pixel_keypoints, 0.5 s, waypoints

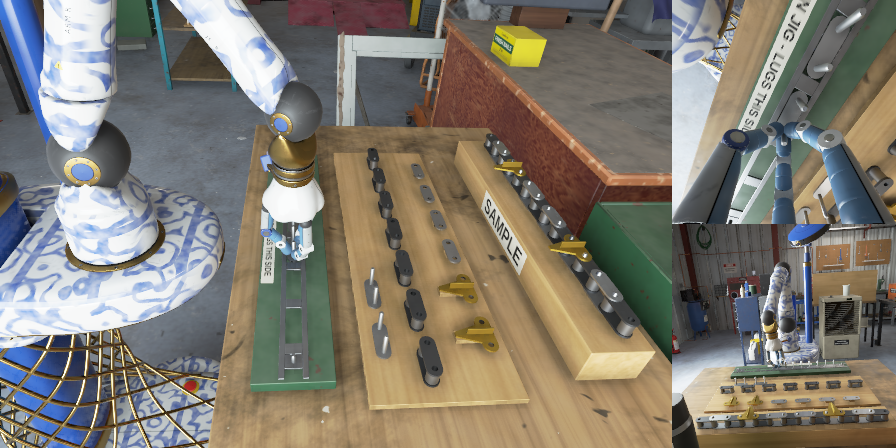R -70 39 754, -6 73 69, 100 3 6, 3, tips 0 -9 147, 8 4 146, -9 5 146. Base. Camera 533, 5 -80 -60

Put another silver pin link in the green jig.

R457450499448533499465533500t500497500i502501501m498502500 B500500500
